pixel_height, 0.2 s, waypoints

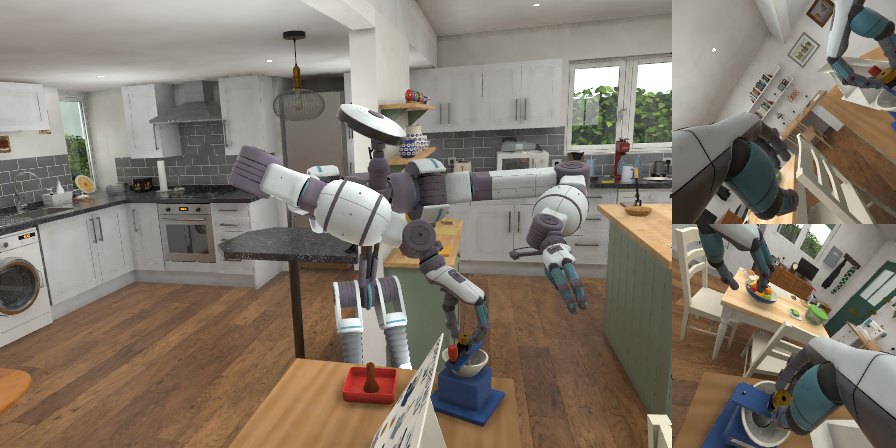R 282 509 1082, 0 100 -1, 75 0 -66, 24, tips 21 35 154, 34 79 155, 9 80 155. L 555 462 1112, 18 82 -55, 29 49 82, 45, tips 22 -25 153, 34 -91 154, 9 -91 155. Base. Camera 691, -1 20 98, 100 5 0

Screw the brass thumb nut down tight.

R464333180500510500486t501507498i499499500m500496499 L573304229500500500501t500500500i500500500m500500500 B500500500
